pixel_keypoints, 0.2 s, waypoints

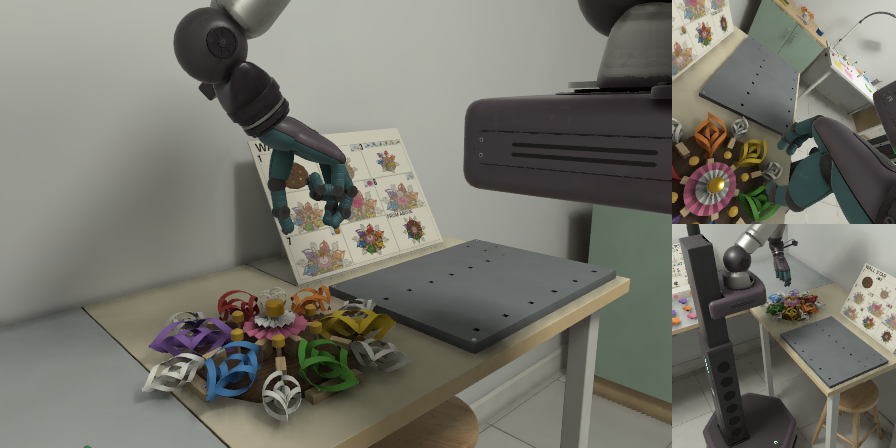R -33 -6 682, 3 97 23, 87 -14 46, 46, tips 15 16 124, 24 77 126, 6 77 125, -10 40 66, -22 39 60. Base. Camera 339, -3 -97 -24

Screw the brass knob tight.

done
